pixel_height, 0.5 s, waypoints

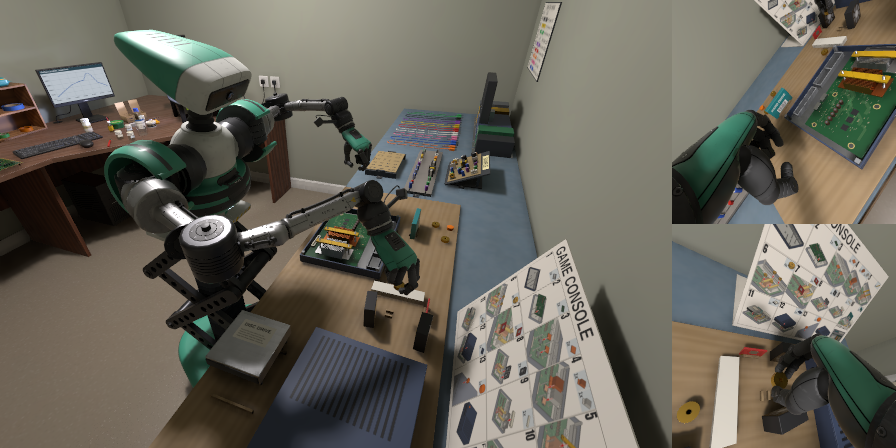R 140 539 561, 0 100 -1, 65 0 -76, 17, tips 15 31 124, 24 63 125, 6 63 125, -10 41 57, -22 41 52. L 64 481 1063, 2 100 0, -71 1 70, 13, tips 17 -27 106, 17 -67 108, 6 -43 74, -10 -41 66, -21 -39 60. Base. Camera 644, -1 55 83, 100 1 0

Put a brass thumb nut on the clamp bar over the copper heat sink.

R386267116500430501485t501512497i499494498m500494498r500502499l500501499 L355169163500500500500t500500500i500500500m500500500r500500500l500500500
